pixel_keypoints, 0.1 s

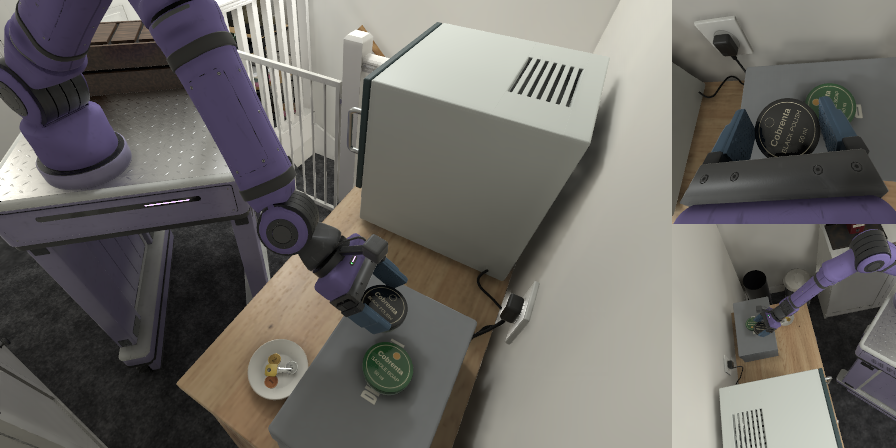R 75 117 541, 75 63 18, -40 66 -63, 75. Camera 1493, 2 -69 -73

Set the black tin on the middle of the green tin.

R472568453545612447522685455
